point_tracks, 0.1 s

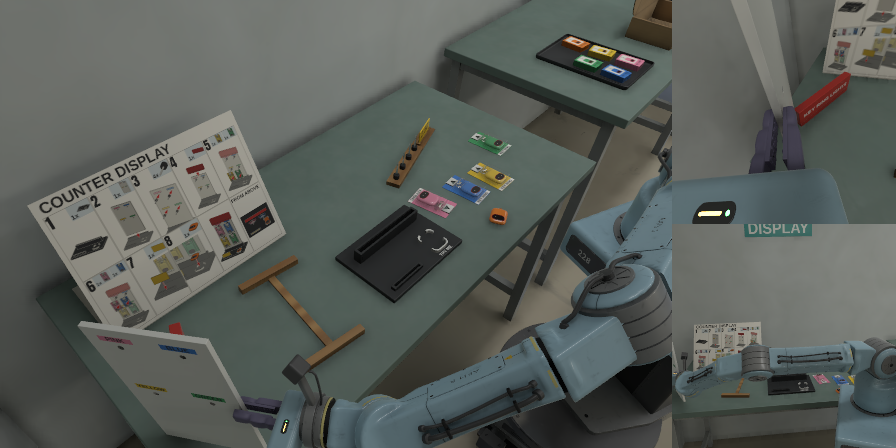R -122 251 704, -96 -7 27, 24 -69 69, 7. Base. Camera 850, 0 -71 -70
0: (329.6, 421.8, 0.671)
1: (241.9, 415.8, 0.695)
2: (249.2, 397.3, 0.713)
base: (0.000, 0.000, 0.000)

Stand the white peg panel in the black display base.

0: (341.8, 416.2, 0.677)
1: (255.3, 407.4, 0.702)
2: (260.4, 393.9, 0.716)
